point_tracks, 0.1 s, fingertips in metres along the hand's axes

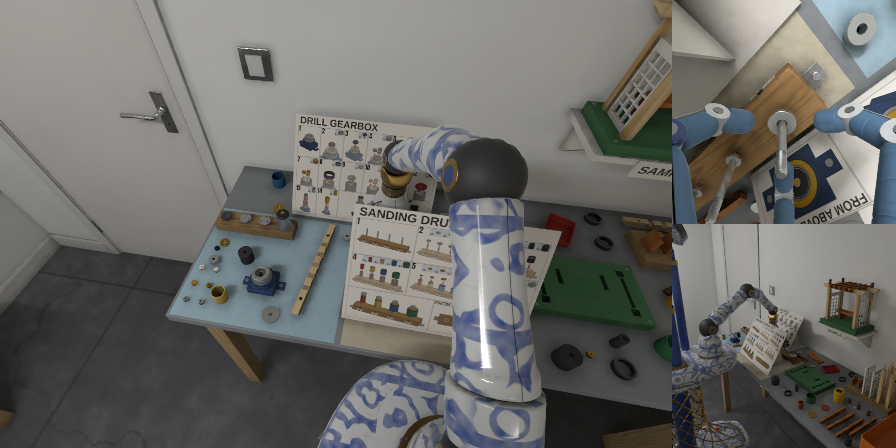R 141 10 907, 0 62 78, -10 -78 62, 55, tips 0 -35 136, 31 18 137, -30 18 137. Base. Camera 780, 0 -63 -78
0: (390.9, 197.1, 0.813)
1: (388.0, 237.1, 0.884)
2: (382.7, 216.2, 0.930)
3 thumb: (0.000, -0.035, 0.136)
4 index: (0.031, 0.018, 0.137)
5 middle: (-0.030, 0.018, 0.137)
base: (0.000, 0.000, 0.000)

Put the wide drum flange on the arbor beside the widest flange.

0: (392.5, 182.8, 0.776)
1: (389.5, 225.8, 0.846)
2: (383.7, 204.6, 0.893)
5 middle: (-0.031, 0.017, 0.137)
